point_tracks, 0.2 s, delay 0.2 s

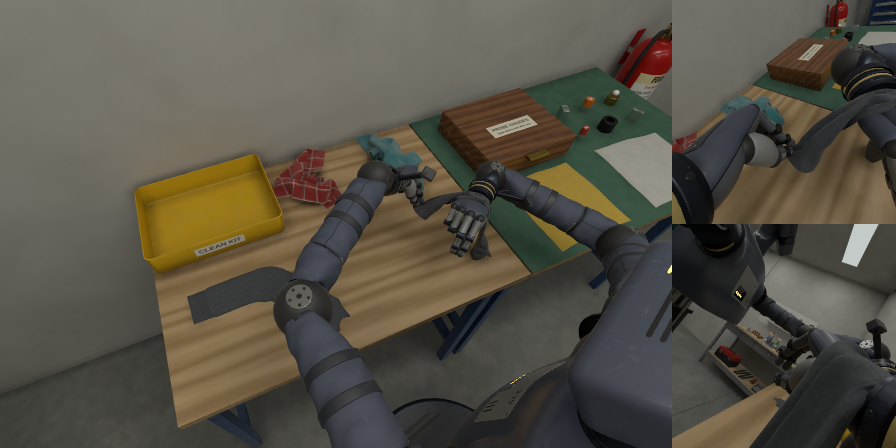R 271 56 840, -44 90 9, -34 -7 -94, 10, tips 15 35 124, 23 59 125, 6 59 125, -10 40 66, -22 39 60. L 202 -62 950, 43 59 68, -25 80 -54, 0, tips 14 -39 125, 23 -49 125, 4 -42 122, -10 -43 56, -22 -42 51. Base. Camera 875, -1 -59 -81
0: (483.2, 199.3, 0.830)
1: (458.0, 248.4, 0.854)
2: (457.5, 248.2, 0.826)
3: (0.015, 0.035, 0.124)
4: (0.023, 0.059, 0.125)
5: (0.006, 0.059, 0.125)
6: (-0.010, 0.040, 0.066)
7: (-0.022, 0.039, 0.060)
10: (401.0, 164.6, 0.868)
11: (415.5, 201.2, 0.945)
12: (416.6, 195.0, 0.955)
13: (0.014, -0.039, 0.125)
14: (0.023, -0.049, 0.125)
15: (0.004, -0.042, 0.122)
16: (-0.010, -0.043, 0.056)
17: (-0.022, -0.042, 0.051)
base: (0.000, 0.000, 0.000)

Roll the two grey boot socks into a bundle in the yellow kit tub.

0: (484.1, 197.1, 0.823)
1: (458.6, 246.5, 0.849)
2: (458.0, 246.5, 0.821)
3: (0.015, 0.035, 0.125)
4: (0.023, 0.060, 0.126)
5: (0.006, 0.060, 0.125)
6: (-0.011, 0.040, 0.066)
7: (-0.021, 0.038, 0.059)
10: (401.2, 163.8, 0.867)
11: (415.7, 200.5, 0.943)
12: (416.8, 194.3, 0.954)
13: (0.017, -0.062, 0.116)
14: (0.020, -0.038, 0.121)
15: (0.005, -0.037, 0.120)
16: (-0.011, -0.042, 0.056)
